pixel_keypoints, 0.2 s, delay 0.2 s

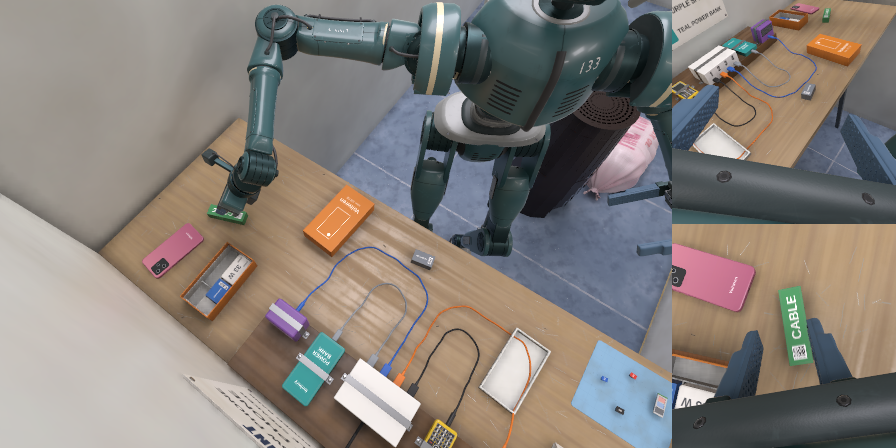R -265 -53 918, -53 26 81, 22 -88 43, 41. L 497 -2 650, -91 21 35, 11 -70 71, 110. Base. Camera 891, -4 -44 -90

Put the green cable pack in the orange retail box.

R405438501384479503394447502 L870472500
